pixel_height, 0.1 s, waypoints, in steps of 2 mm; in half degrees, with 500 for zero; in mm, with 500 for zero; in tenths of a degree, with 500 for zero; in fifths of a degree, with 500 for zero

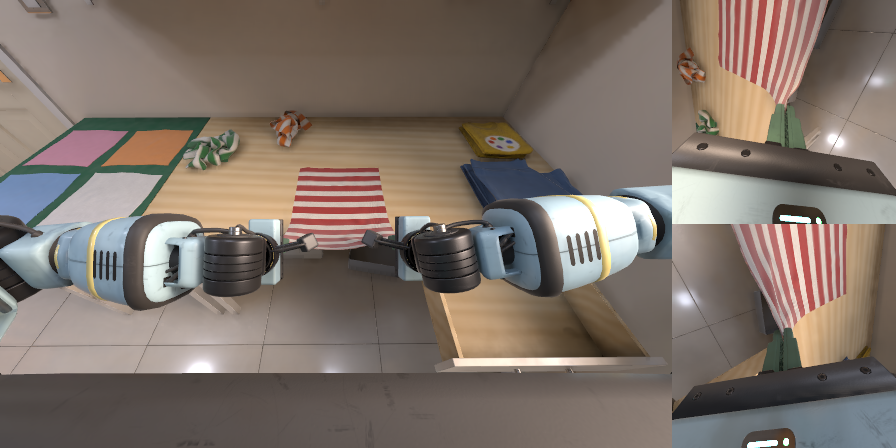R 130 417 282, -7 76 65, 0 -65 76, 2. L -117 417 274, 7 77 64, 0 64 -77, 2. Base. Head 0 52. Camera 1305, 0 78 62, 100 0 0

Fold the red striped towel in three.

R398242460481500500498 L278245460481500500498 E499500
